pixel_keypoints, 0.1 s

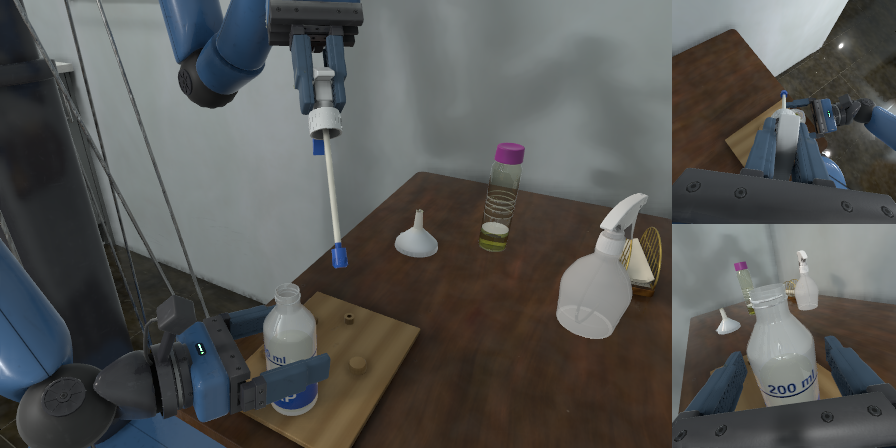R -44 131 495, 86 -14 49, 50 41 -76, 88. L -14 -129 449, 11 98 -17, -98 7 -21, 21. Base. Camera 444, 0 -88 -47

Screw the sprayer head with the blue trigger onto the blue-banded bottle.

R353720498449646470474701531 L474156505476309507495308498 B500500500
